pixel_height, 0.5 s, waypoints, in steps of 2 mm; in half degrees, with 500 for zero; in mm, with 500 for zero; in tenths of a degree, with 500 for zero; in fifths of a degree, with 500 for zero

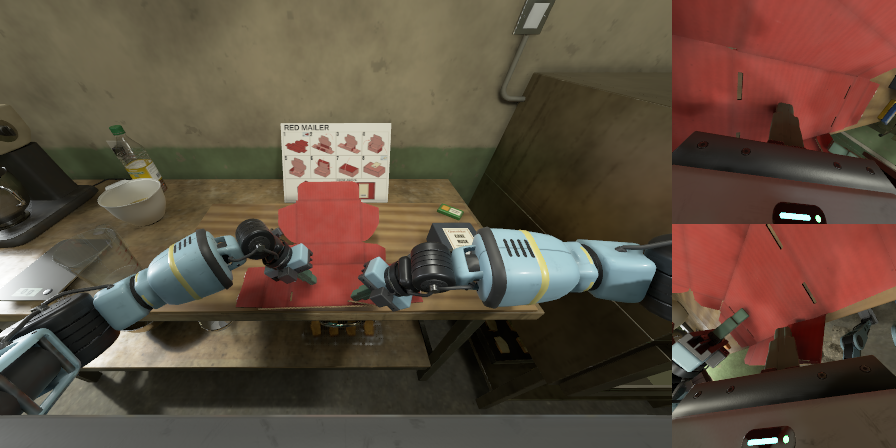R 51 491 288, -58 79 20, 71 61 -36, 0. L -67 521 353, 51 86 9, 86 -51 1, 0. Base. Head 0 42. Camera 1428, 0 67 74, 100 0 0

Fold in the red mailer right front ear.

R356294468500500500500 L311282447499500501505 B500500500
